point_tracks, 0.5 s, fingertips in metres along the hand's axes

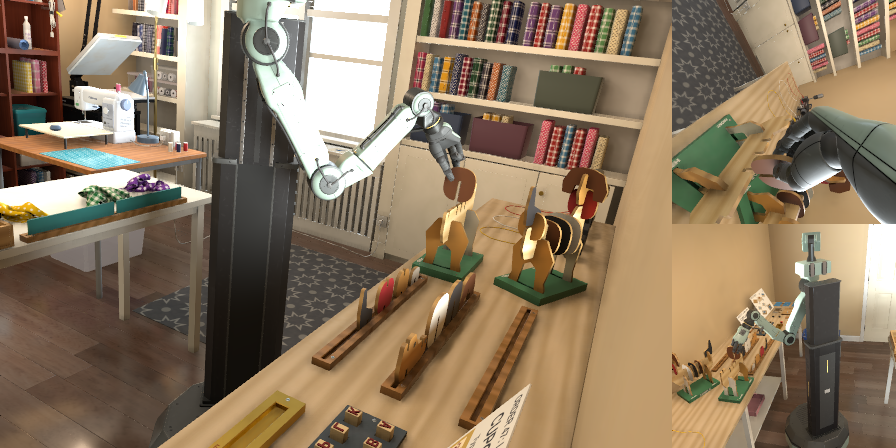R 353 -150 1632, 33 94 5, 49 -21 85, 3, tips 19 44 148, 31 66 150, 7 66 150, -13 51 67. Base. Camera 632, 11 -94 -31
0: (437.7, 136.7, 1.627)
1: (449.3, 174.4, 1.623)
2: (451.5, 173.4, 1.642)
3 thumb: (0.019, 0.044, 0.148)
4 index: (0.031, 0.066, 0.150)
5 middle: (0.007, 0.066, 0.150)
6 ring: (-0.013, 0.051, 0.067)
base: (0.000, 0.000, 0.000)

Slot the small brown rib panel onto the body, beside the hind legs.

0: (437.1, 139.3, 1.627)
1: (449.7, 176.8, 1.627)
2: (451.7, 175.6, 1.644)
3 thumb: (0.023, 0.068, 0.139)
4 index: (0.027, 0.054, 0.145)
5 middle: (0.007, 0.053, 0.143)
6 ring: (-0.013, 0.052, 0.067)
